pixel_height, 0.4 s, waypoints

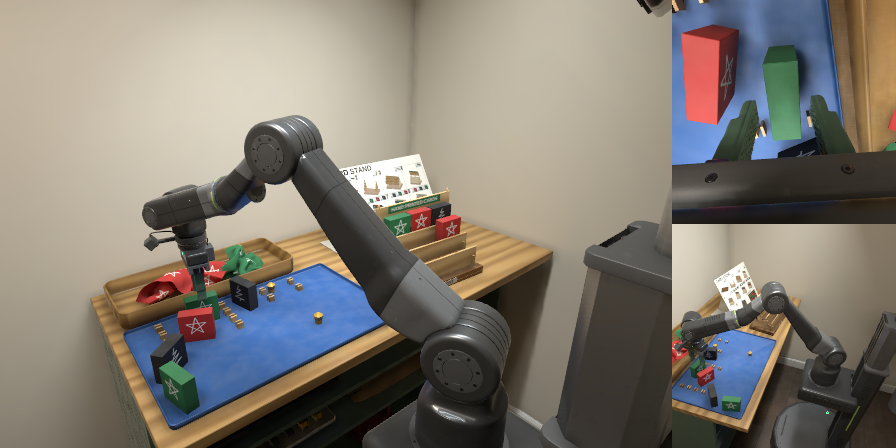R -345 529 924, 0 100 0, -47 0 88, 44. Base. Camera 618, -1 36 93, 100 2 0

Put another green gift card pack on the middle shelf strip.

R200297070500500500500 B500500500
